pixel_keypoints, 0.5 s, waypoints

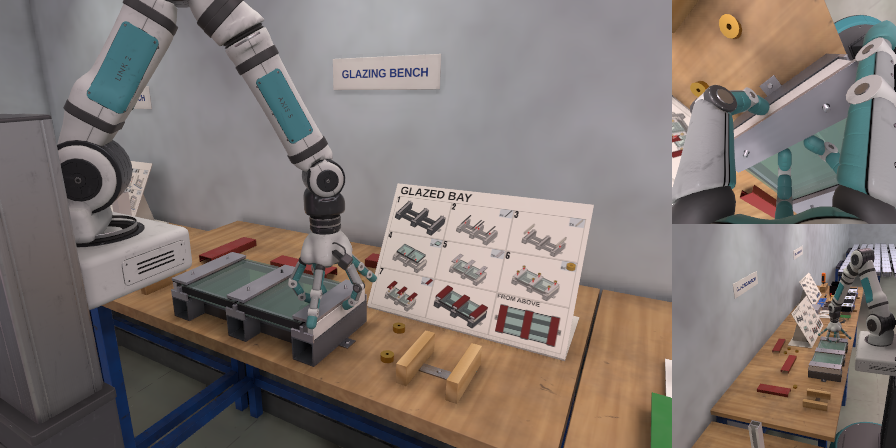R -14 154 948, 4 96 29, -84 -12 53, 55, tips 0 -40 140, 110 -35 132, 19 28 135, -19 28 135, -113 -37 129. Base. Camera 512, -2 -95 -30

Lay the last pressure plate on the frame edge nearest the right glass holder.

R489530500509621498475607502t500504498i503499497m506505506r494505506l500501500 B500500500
